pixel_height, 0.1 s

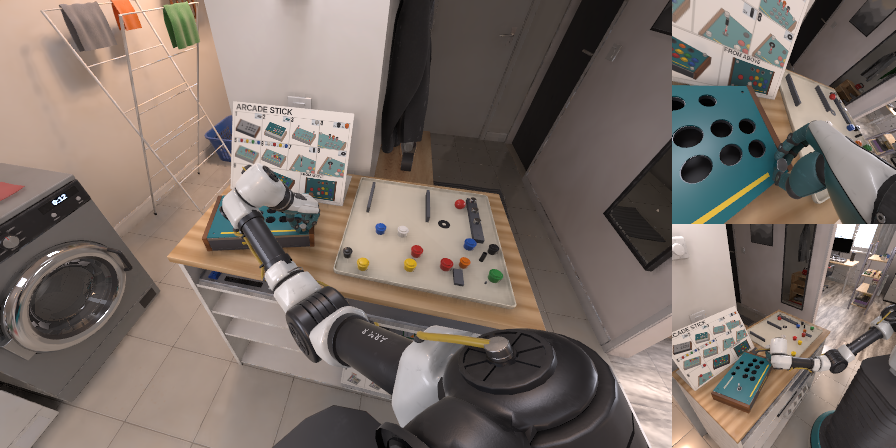R -86 535 557, -1 100 1, 78 0 63, 13, tips 14 33 124, 24 60 126, 5 61 125, -10 42 57, -22 41 51. Base. Head -38 42. Camera 611, 1 69 73, 100 -2 0

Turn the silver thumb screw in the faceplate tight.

R301225076499503500488t503512497i498491497m500494498r500501499l500500500 B500500500 E500500
